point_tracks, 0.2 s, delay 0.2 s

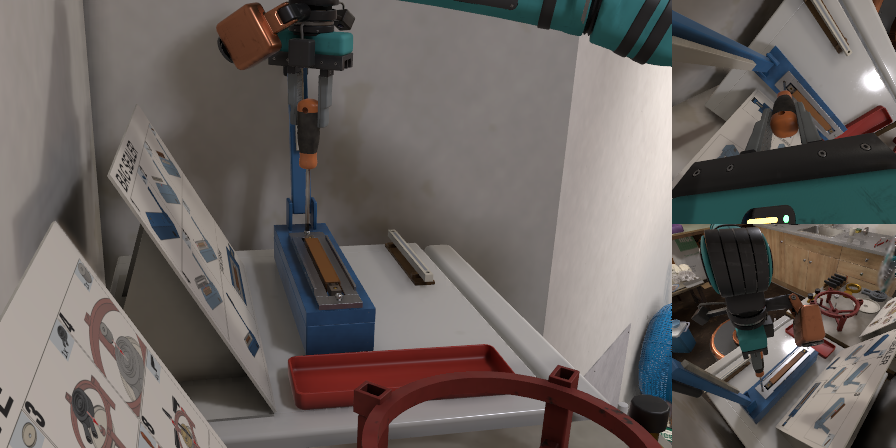R -38 -155 1060, -3 94 34, 94 14 -30, 31. Camera 429, 2 -95 -31
0: (310.2, 30.9, 1.019)
1: (292.3, 114.3, 1.068)
2: (325.0, 117.8, 1.052)

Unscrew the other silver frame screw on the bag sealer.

0: (308.5, 32.0, 1.019)
1: (295.6, 118.8, 1.046)
2: (318.0, 115.6, 1.072)
